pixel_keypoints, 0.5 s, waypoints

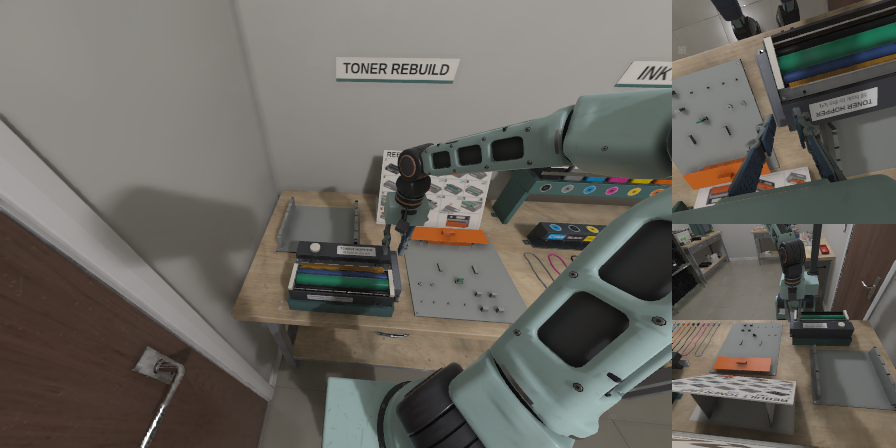R 171 70 662, -1 71 71, -100 -6 5, 32. Base. Camera 1559, 0 -71 -70

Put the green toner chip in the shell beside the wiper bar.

R636514514628556511611554512 B500500500
